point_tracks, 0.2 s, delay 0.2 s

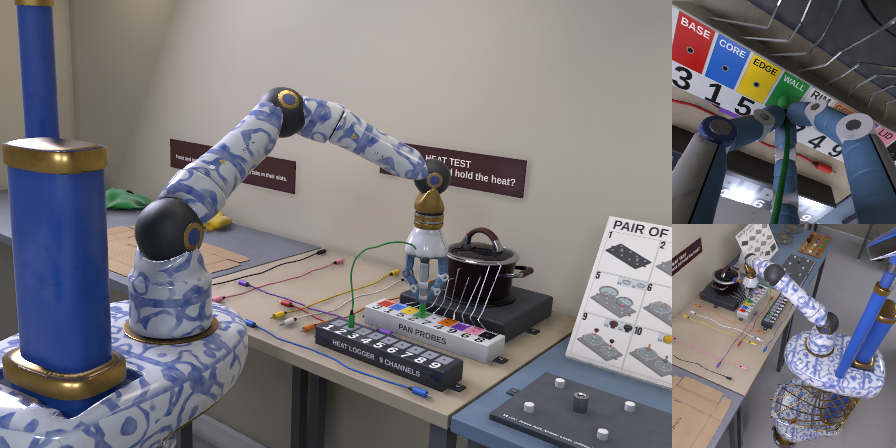R 181 149 1513, -4 97 25, 77 19 -61, 2, tips 0 -8 147, 11 5 146, -6 5 147. Base. Camera 590, 4 -97 -24
0: (426.2, 239.3, 1.483)
1: (417.4, 293.2, 1.520)
2: (426.4, 296.0, 1.506)
3: (0.000, -0.008, 0.147)
4: (0.011, 0.005, 0.146)
5: (-0.006, 0.005, 0.147)
base: (0.000, 0.000, 0.000)

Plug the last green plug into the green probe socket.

0: (425.4, 245.8, 1.486)
1: (417.3, 299.5, 1.523)
2: (425.4, 302.0, 1.511)
3: (0.000, -0.008, 0.146)
4: (0.003, 0.003, 0.147)
5: (-0.010, 0.001, 0.147)
